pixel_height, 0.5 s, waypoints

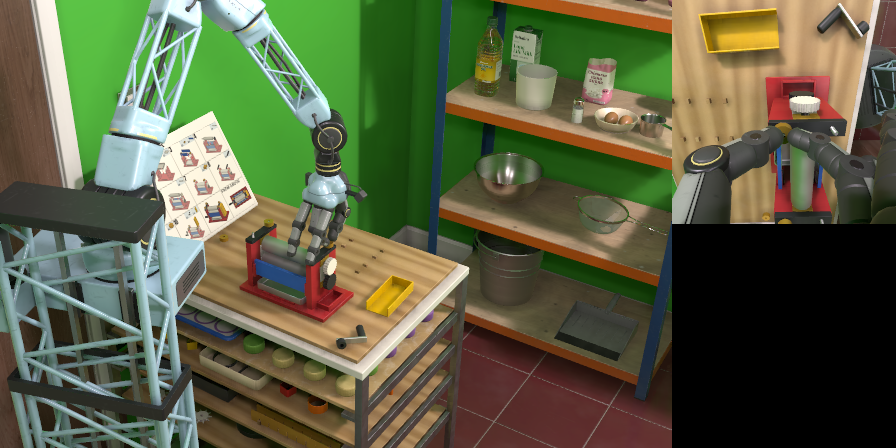R -19 1155 1890, 0 100 -1, -61 0 -79, 4, tips 0 -13 172, 30 110 169, 0 14 175, -30 103 172. Base. Camera 1347, 0 51 86, 100 0 0

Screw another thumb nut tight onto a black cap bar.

R327237185500500500533t500483504i500515488m500515503r500521486 B500500500
